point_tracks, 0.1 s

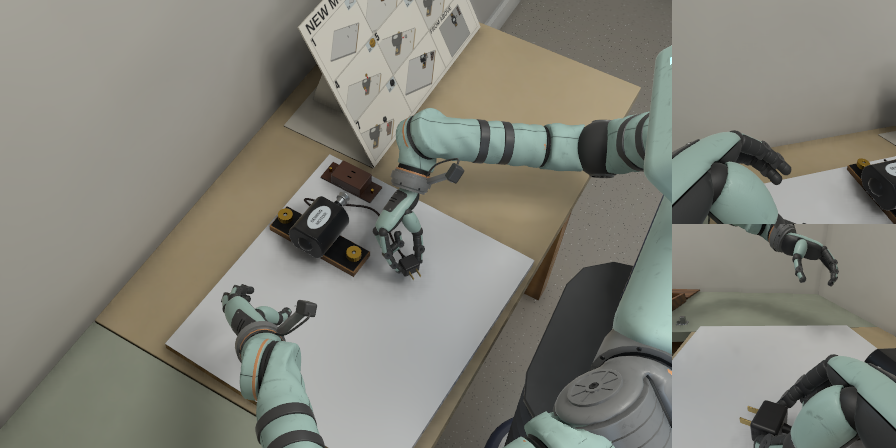R 111 61 1526, 30 91 28, -89 38 -26, 14, tips 13 19 104, 13 54 105, 6 37 54. L -100 113 1371, 34 -11 93, 88 39 -28, 50, tips 13 -8 104, 18 -70 105, 4 -71 105. Base. Camera 1336, 0 -58 -82
0: (383.1, 191.9, 1.492)
1: (414.2, 257.2, 1.530)
2: (395.7, 265.4, 1.521)
3: (0.013, 0.019, 0.104)
4: (0.013, 0.054, 0.105)
5: (0.006, 0.037, 0.054)
10: (227.2, 318.8, 1.259)
11: (286.1, 312.5, 1.361)
12: (244.0, 291.9, 1.381)
13: (0.013, -0.008, 0.104)
14: (0.018, -0.070, 0.105)
15: (0.004, -0.071, 0.105)
base: (0.000, 0.000, 0.000)

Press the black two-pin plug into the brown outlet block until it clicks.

0: (381.7, 180.8, 1.474)
1: (406.8, 245.9, 1.524)
2: (396.1, 251.1, 1.518)
3: (0.015, 0.036, 0.100)
4: (0.016, 0.038, 0.100)
5: (0.006, 0.037, 0.053)
10: (227.1, 318.6, 1.259)
11: (286.1, 312.4, 1.362)
12: (243.8, 291.8, 1.381)
14: (0.018, -0.071, 0.105)
